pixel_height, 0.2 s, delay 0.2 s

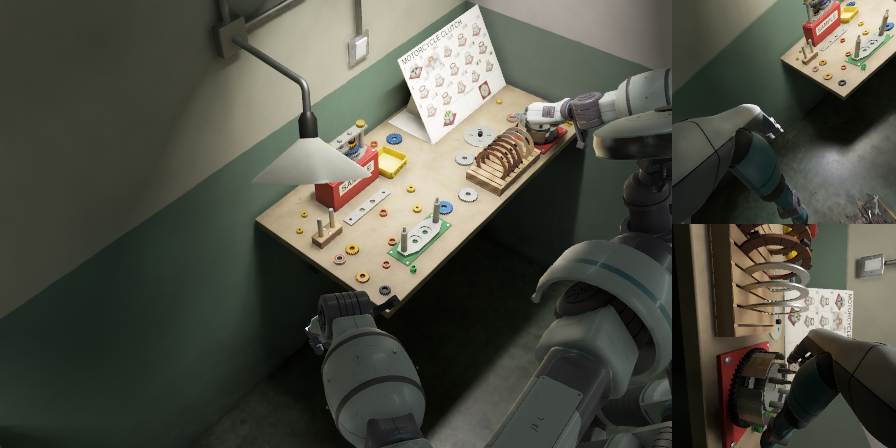R 560 1355 1685, 17 65 74, -97 -1 23, 83, tips 21 -13 152, 22 125 154, 8 54 93. L -59 1194 727, 15 97 -20, 57 -25 -78, 119, tips 22 14 152, 30 -130 154, 6 -130 154. Base. Camera 1428, -5 73 68, 100 6 0

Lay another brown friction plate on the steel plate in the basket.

R529117112501507497501t500500501i500504499m500500500 L342360234 B500500500
